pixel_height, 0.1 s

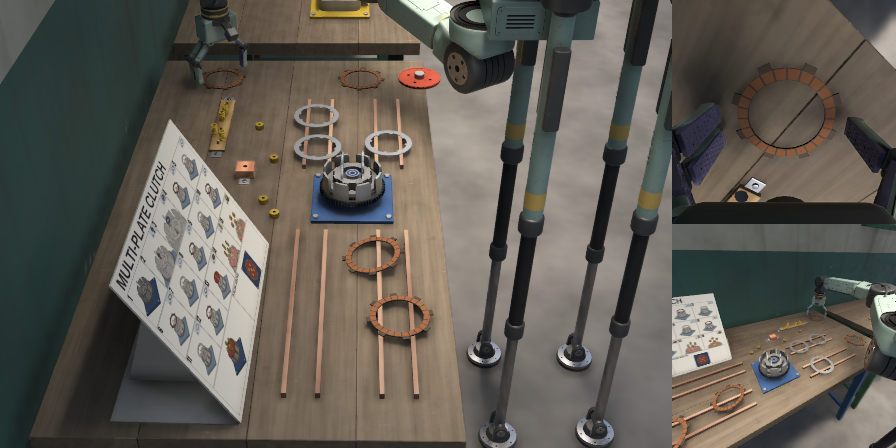R -288 1032 1980, 0 100 0, 81 0 58, 114. Base. Camera 1052, -1 60 80, 100 1 0

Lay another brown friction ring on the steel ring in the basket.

R220072017 B500500500
